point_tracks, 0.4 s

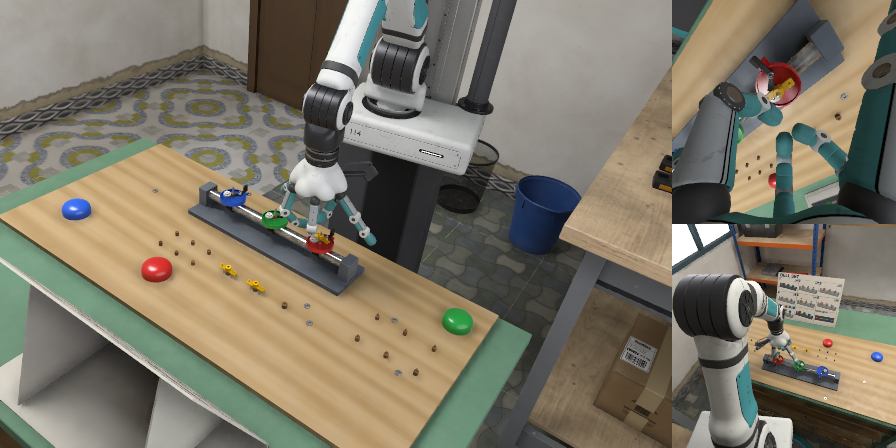R -44 5 1170, -12 80 58, -64 39 -66, 17, tips 0 -16 133, 112 -36 130, 10 13 132, -9 13 132, -112 -36 130. Base. Camera 812, 12 -80 -58
0: (318.5, 172.4, 1.100)
1: (318.3, 221.7, 1.182)
2: (305.7, 229.1, 1.158)
3: (0.000, -0.016, 0.133)
4: (0.112, -0.036, 0.130)
5: (0.010, 0.013, 0.132)
6: (-0.009, 0.013, 0.132)
7: (-0.112, -0.036, 0.130)
base: (0.000, 0.000, 0.000)

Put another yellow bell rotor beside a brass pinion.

0: (272.3, 199.0, 1.072)
1: (276.1, 247.9, 1.153)
2: (260.9, 255.2, 1.130)
6: (-0.009, 0.014, 0.132)
7: (-0.112, -0.036, 0.129)
